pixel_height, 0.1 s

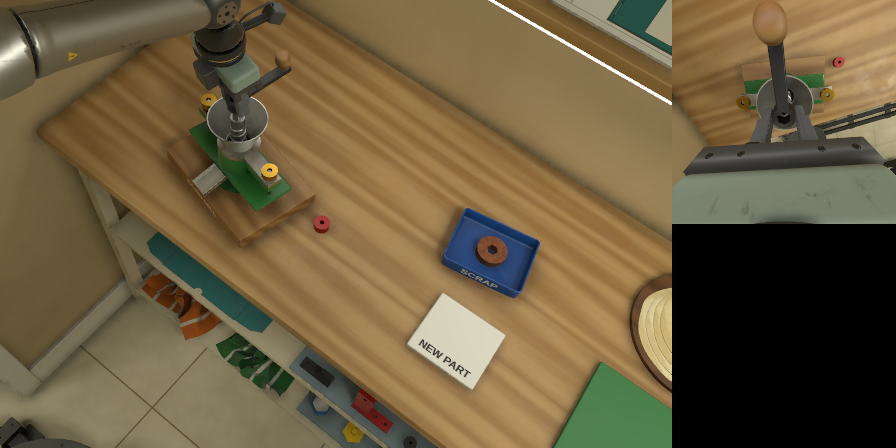R -79 817 672, 10 99 8, 62 0 -79, 30. Base. Camera 1052, 8 87 49, 100 -10 0

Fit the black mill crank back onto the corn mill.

R234103227503500496470 B500500500
